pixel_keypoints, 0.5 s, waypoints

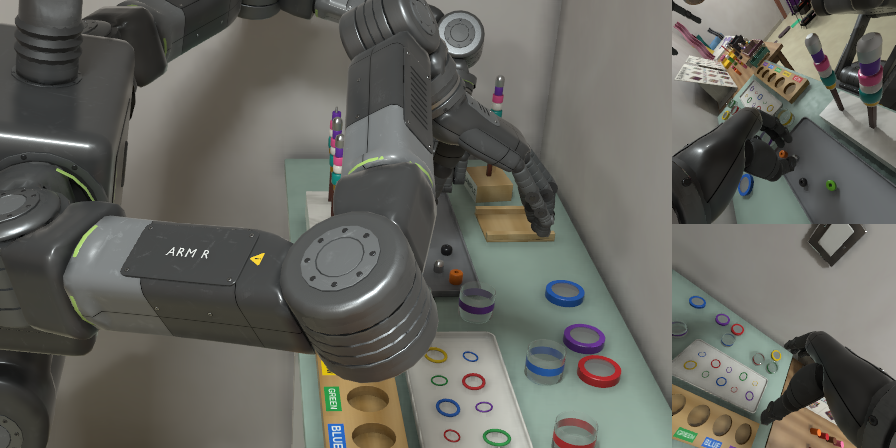R 143 -9 1123, -4 88 48, 100 0 8, 96, tips 15 -12 123, 21 106 124, 4 106 125, -13 107 122, -28 104 102. L 124 -37 1557, -4 88 48, 23 -46 86, 21, tips 15 -29 125, 24 -65 126, 7 -65 125, -9 -40 66, -21 -39 60. Base. Camera 1584, 4 -87 -48

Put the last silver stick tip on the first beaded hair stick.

R653320500 L613402509611508509602527510t500500500i500500500m500500500r500500500l501500499 B500500500
